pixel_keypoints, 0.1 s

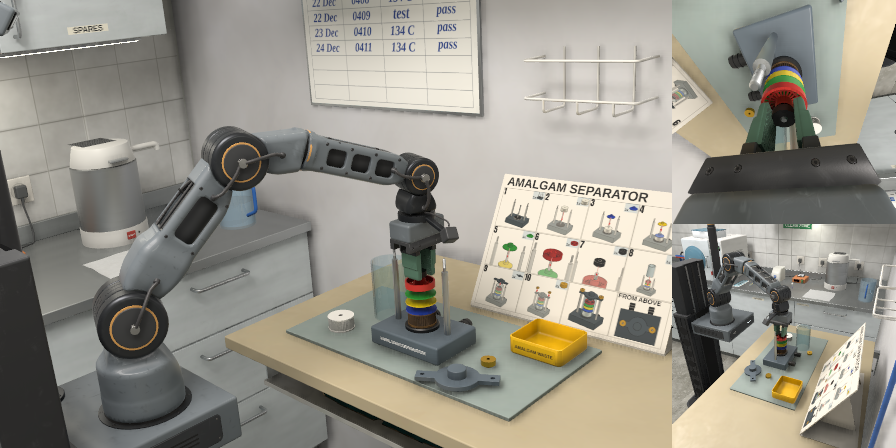R 159 87 1462, 8 95 29, -76 25 -60, 25. Base. Camera 690, -9 -95 -29

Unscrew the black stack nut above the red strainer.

R578477500584561503579572498 B500500500
